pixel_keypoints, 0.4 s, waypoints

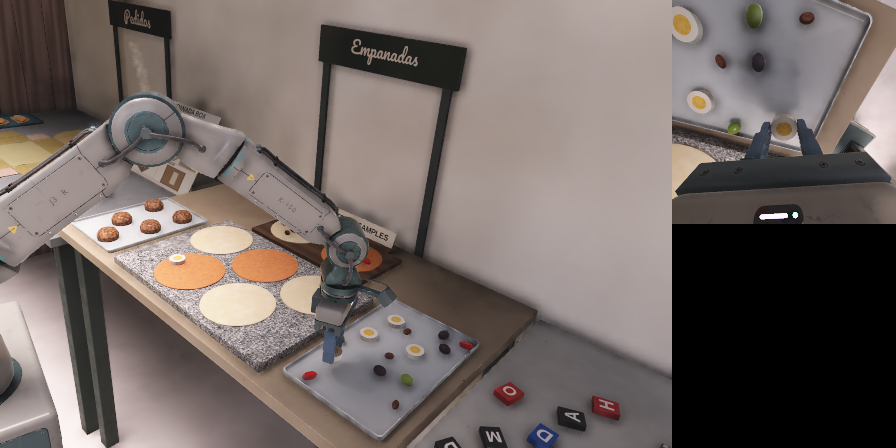R -6 232 962, -9 90 42, -31 37 -87, 37. Base. Camera 1489, 9 -90 -42

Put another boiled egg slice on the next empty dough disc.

R444547582448617573435635583
